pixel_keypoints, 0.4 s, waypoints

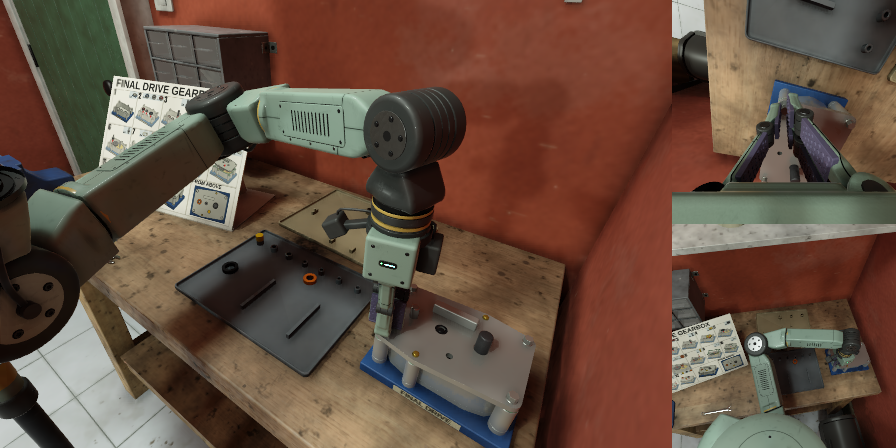R 63 122 438, -3 85 53, 36 -49 80, 6. Base. Camera 432, 4 -84 -54

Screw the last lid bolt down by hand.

R559527500543657487551624513
